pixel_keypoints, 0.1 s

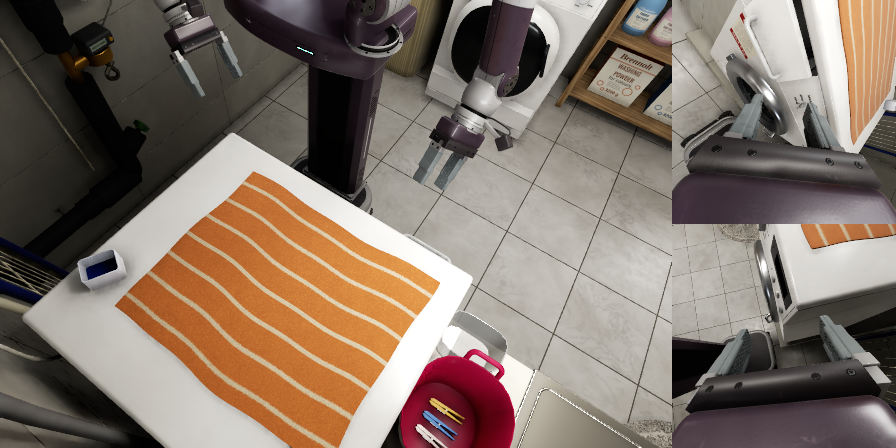R -254 -305 885, 39 81 43, -63 58 -52, 94. L 197 -91 849, -43 81 39, -77 -11 -62, 58. Camera 1700, 6 -51 -86

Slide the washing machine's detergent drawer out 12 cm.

R351202500 L630375525589448515605453519
